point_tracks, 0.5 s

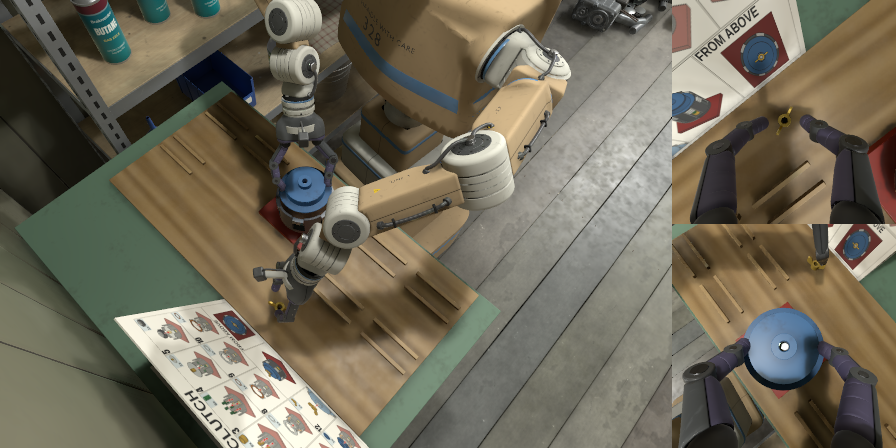R -63 -85 953, 4 83 55, -99 9 -7, 75, tips 0 -46 146, 0 45 147. L -114 149 926, -42 47 78, -17 -88 44, 36, tips 0 27 146, 0 -26 146. Base. Camera 970, 2 -44 -90
0: (299.0, 125.1, 0.887)
1: (327.1, 179.3, 0.956)
2: (280.3, 183.2, 0.950)
3: (0.000, -0.046, 0.146)
4: (0.000, 0.045, 0.147)
10: (298.9, 275.4, 0.832)
11: (275.5, 285.2, 0.938)
12: (278.9, 312.3, 0.914)
13: (0.000, 0.027, 0.146)
14: (0.000, -0.026, 0.146)
base: (0.000, 0.000, 0.000)

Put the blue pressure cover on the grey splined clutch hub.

0: (299.3, 129.0, 0.899)
1: (323.6, 182.5, 0.967)
2: (284.4, 185.8, 0.962)
3: (0.000, -0.021, 0.142)
4: (0.000, 0.011, 0.140)
10: (298.9, 275.4, 0.832)
11: (275.5, 285.1, 0.938)
12: (278.9, 312.3, 0.914)
13: (0.000, 0.026, 0.146)
14: (0.000, -0.026, 0.147)
